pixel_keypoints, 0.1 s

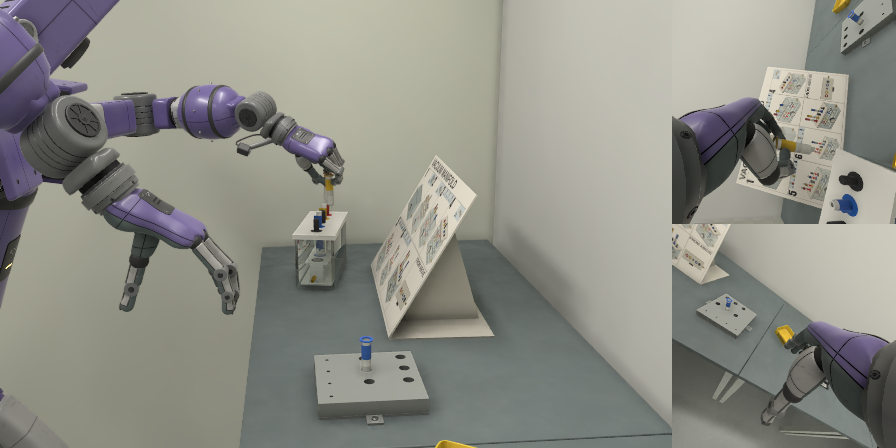R -184 88 833, 2 97 26, 100 -3 5, 96, tips 15 -12 123, 21 106 124, 4 106 125, -13 107 122. L -5 -82 1491, 49 73 48, -70 0 71, 4, tips 18 -32 106, 18 -58 108, 6 -44 67, -10 -41 60. Base. Camera 537, -2 -97 -26

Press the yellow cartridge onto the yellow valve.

R335462500 L465365535491430532497430535t500499499i501503498m500500500r500500500 B500500500
